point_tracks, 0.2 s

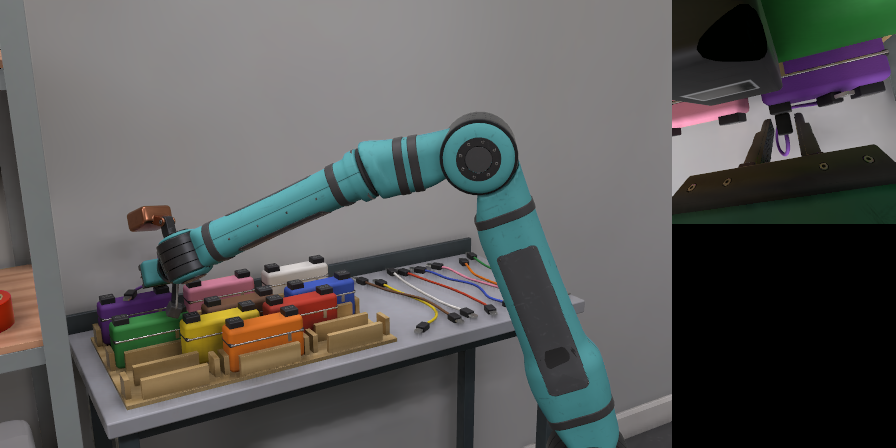R -359 114 1568, -40 25 88, -88 15 -44, 30. Base. Camera 645, -3 -96 -27
0: (172.6, 266.7, 1.462)
1: (172.3, 276.0, 1.579)
2: (148.5, 280.5, 1.557)
base: (0.000, 0.000, 0.000)

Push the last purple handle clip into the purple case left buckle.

0: (173.0, 264.8, 1.454)
1: (172.8, 274.8, 1.570)
2: (148.8, 279.3, 1.549)
